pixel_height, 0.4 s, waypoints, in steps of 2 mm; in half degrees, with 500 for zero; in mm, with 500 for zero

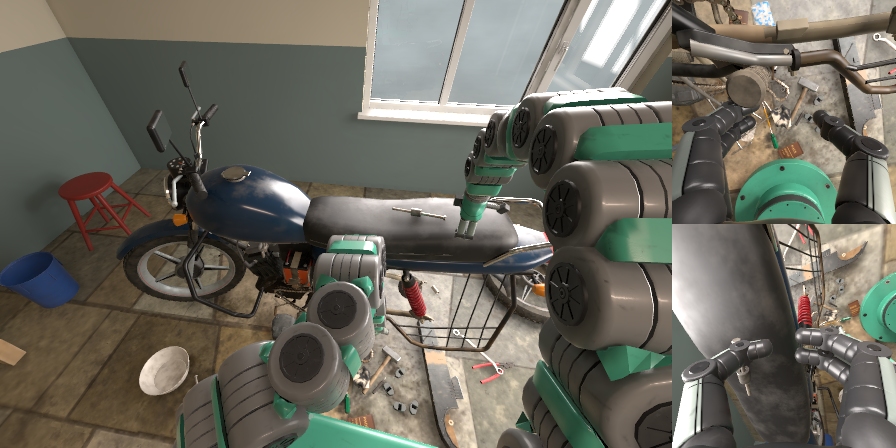R 373 569 575, 12 98 18, -32 21 -93, 22, tips 0 -20 130, 12 19 131, -12 19 131. L 141 1051 499, 13 93 36, 94 0 -34, 61, tips 0 41 145, 12 -34 146, -12 -40 147. Camera 1496, 0 69 72, 100 0 0

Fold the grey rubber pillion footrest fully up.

R461227463500500500501t500500500i500500500m500500500 L371324226500501501498t500500500i500504500m500500500
